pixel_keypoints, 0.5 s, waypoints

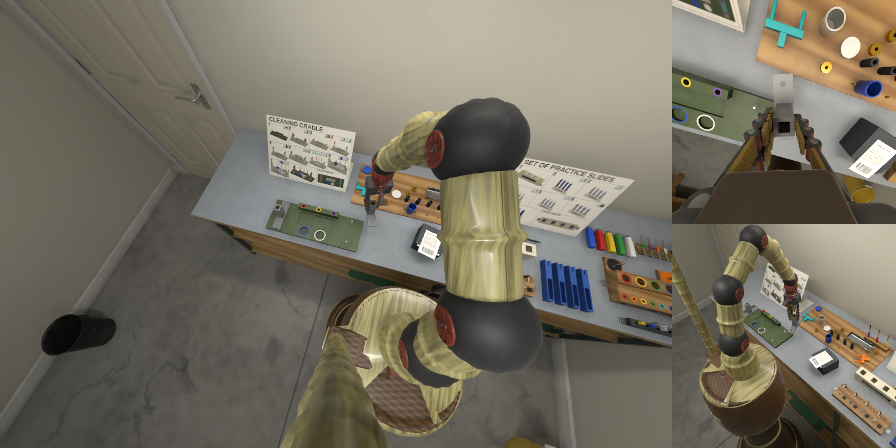R 154 -83 946, 0 39 92, 99 -10 3, 30. Base. Camera 1015, 0 -39 -92

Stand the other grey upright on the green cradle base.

R516475494510493497518496491 B500500500
